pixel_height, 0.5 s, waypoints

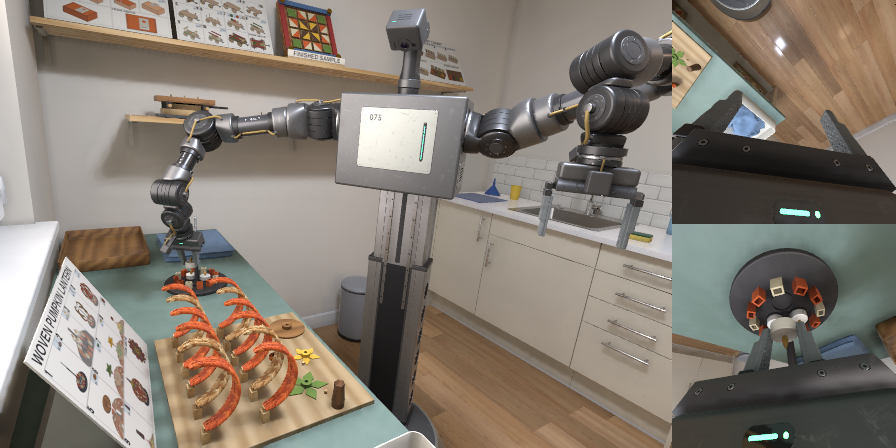R -464 491 1229, 2 90 43, -100 0 4, 34. L 439 158 639, 0 100 0, 91 0 -41, 110. Base. Camera 598, 2 25 97, 100 -7 0

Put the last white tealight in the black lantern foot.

R192274052500500500490 L580234441500500500500 B500500500
